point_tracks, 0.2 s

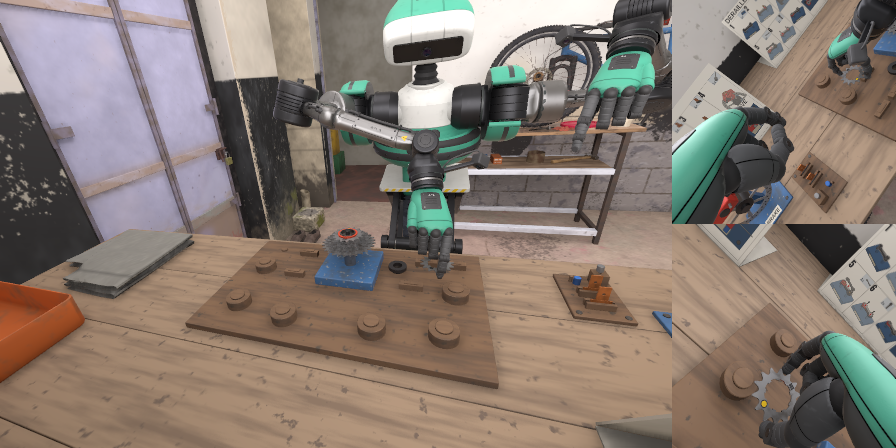R 193 72 589, 9 91 41, -14 42 -90, 38, tips 15 10 124, 15 82 125, 6 45 63, -10 42 57, -22 41 51. L 452 -150 542, 9 90 43, 67 -37 64, 0, tips 33 -78 94, 29 -110 122, 6 -40 64, -10 -38 59, -22 -37 54. Base. Camera 421, -10 -90 -43
0: (438.8, 201.8, 0.540)
1: (433.5, 252.6, 0.615)
2: (438.3, 268.8, 0.563)
3: (0.015, 0.010, 0.124)
4: (0.015, 0.082, 0.125)
5: (0.006, 0.045, 0.063)
6: (-0.010, 0.042, 0.057)
7: (-0.022, 0.041, 0.051)
10: (611.6, 61.5, 0.490)
11: (591.8, 136.9, 0.548)
12: (590.3, 139.2, 0.535)
13: (0.033, -0.078, 0.094)
14: (0.029, -0.110, 0.122)
15: (0.006, -0.040, 0.064)
16: (-0.010, -0.038, 0.059)
17: (-0.022, -0.037, 0.054)
base: (0.000, 0.000, 0.000)

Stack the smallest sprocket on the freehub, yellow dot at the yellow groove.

0: (410.5, 188.1, 0.554)
1: (407.8, 240.9, 0.623)
2: (412.2, 251.6, 0.585)
3: (0.016, 0.019, 0.124)
4: (0.016, 0.073, 0.125)
5: (0.006, 0.044, 0.063)
6: (-0.010, 0.042, 0.056)
7: (-0.021, 0.041, 0.051)
10: (611.0, 61.4, 0.490)
11: (591.4, 136.8, 0.548)
12: (589.9, 139.1, 0.536)
14: (0.029, -0.110, 0.121)
16: (-0.010, -0.037, 0.059)
